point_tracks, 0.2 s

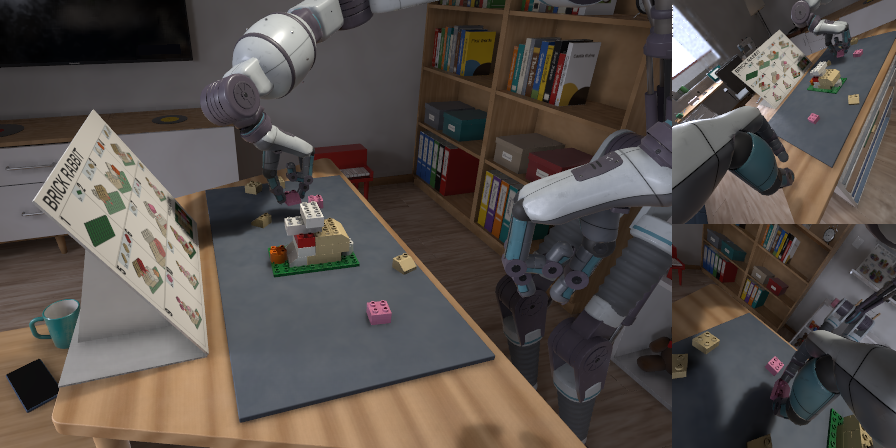R -96 -69 1000, 2 88 48, 89 -24 39, 14, tips 21 33 153, 23 78 155, 9 55 79. L 231 67 502, 0 88 47, 97 11 -20, 4, tips 22 -40 153, 24 -75 155, 9 -54 93. Camera 471, 1 -88 -47
0: (287.4, 139.4, 0.943)
1: (284.2, 193.5, 0.993)
2: (298.4, 190.2, 1.007)
3: (0.021, 0.033, 0.153)
4: (0.023, 0.078, 0.155)
5: (0.009, 0.055, 0.079)
10: (570.3, 183.6, 0.446)
11: (555.0, 285.2, 0.499)
12: (532.1, 282.2, 0.504)
13: (0.022, -0.040, 0.153)
14: (0.024, -0.075, 0.155)
15: (0.009, -0.054, 0.093)

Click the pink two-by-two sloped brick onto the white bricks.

0: (286.9, 133.9, 0.911)
1: (286.6, 189.1, 0.966)
2: (296.1, 188.1, 0.969)
3: (0.023, 0.054, 0.147)
4: (0.026, 0.057, 0.148)
10: (569.9, 183.8, 0.446)
11: (554.5, 285.4, 0.499)
12: (532.0, 282.4, 0.504)
